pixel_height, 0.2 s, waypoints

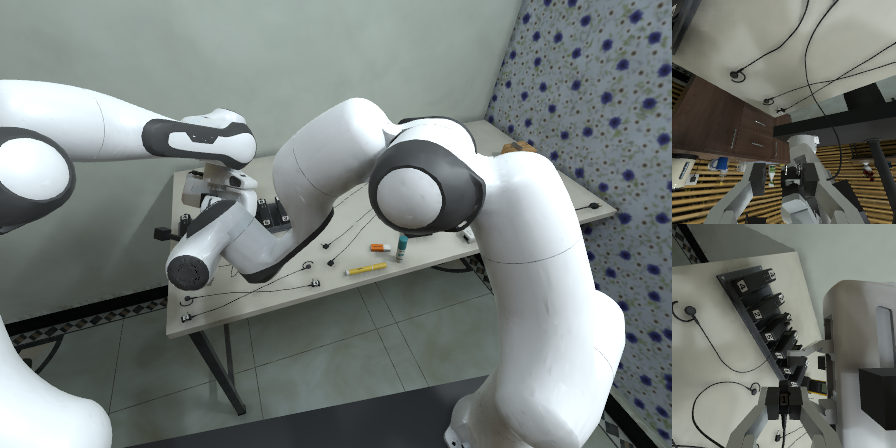R -317 580 583, -23 49 84, 22 -82 54, 8. L -314 586 621, -19 82 -54, 95 1 -32, 30. Camera 760, 0 69 73, 100 0 0

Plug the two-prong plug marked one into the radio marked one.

R217229195492505508492 L207214195510493500500
